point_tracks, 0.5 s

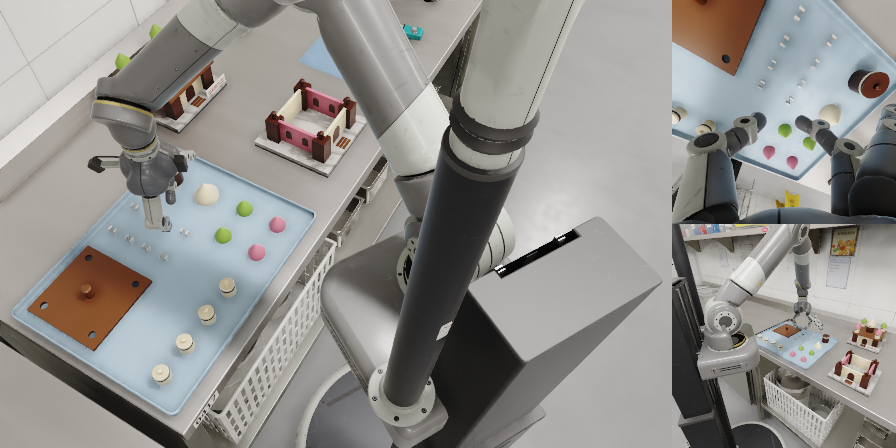R -328 -32 1114, -1 54 84, 0 -84 54, 38, tips 0 -36 176, 30 124 158, 0 26 177, -30 124 158. Base. Camera 1031, 1 -56 -83
0: (150.3, 168.2, 1.014)
1: (164.1, 219.0, 1.099)
2: (168.9, 194.2, 1.130)
3: (0.000, -0.036, 0.176)
4: (0.030, 0.124, 0.158)
5: (0.000, 0.026, 0.177)
6: (-0.030, 0.124, 0.158)
base: (0.000, 0.000, 0.000)

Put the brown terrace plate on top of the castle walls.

0: (91.7, 210.5, 0.987)
1: (106.6, 258.7, 1.073)
2: (121.4, 234.5, 1.102)
3: (0.000, -0.031, 0.175)
4: (0.030, 0.124, 0.157)
5: (0.000, 0.029, 0.178)
6: (-0.030, 0.124, 0.157)
